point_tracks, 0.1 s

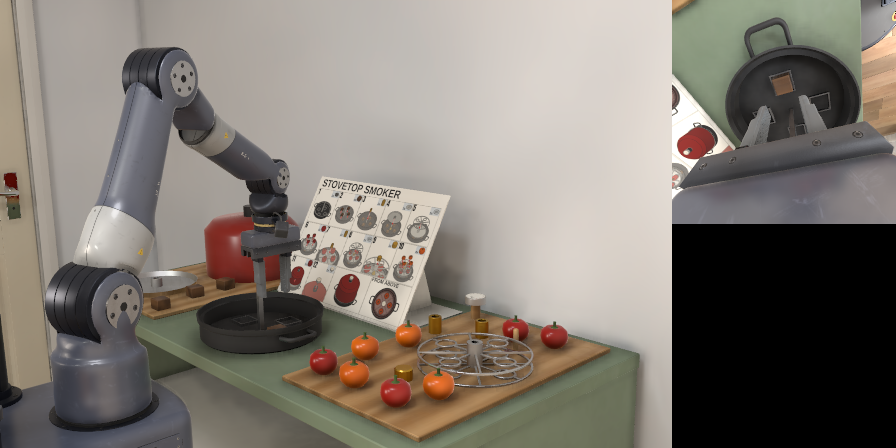R -123 128 1623, 4 98 21, -80 15 -58, 44. Base. Camera 562, -3 -98 -20
0: (269.4, 228.3, 1.598)
1: (286.2, 284.3, 1.641)
2: (258.7, 290.7, 1.604)
base: (0.000, 0.000, 0.000)

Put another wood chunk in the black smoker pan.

0: (262.3, 199.1, 1.603)
1: (279.1, 255.7, 1.647)
2: (251.6, 261.4, 1.610)
